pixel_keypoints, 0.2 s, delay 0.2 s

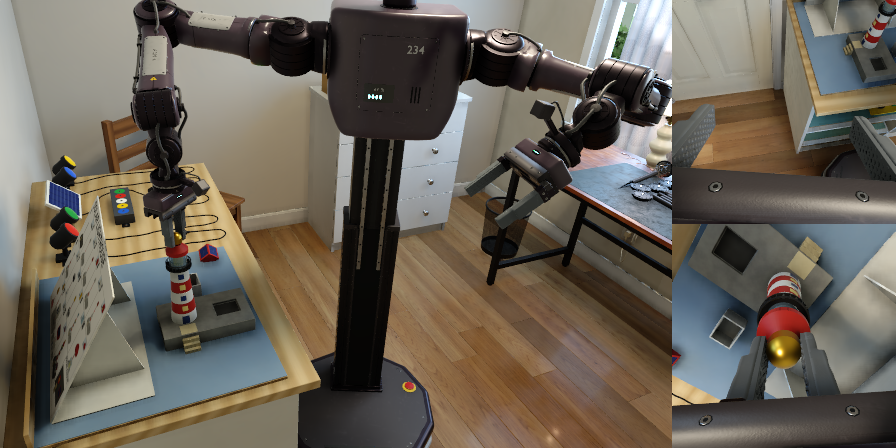R -346 29 1154, -5 87 50, -40 44 -80, 26. L 249 -34 879, -79 60 15, -19 -46 87, 110. Base. Camera 879, 5 -87 -50

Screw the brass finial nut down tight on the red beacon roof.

R334444500344518487335519514 L711400500634444500668494500 B500500500
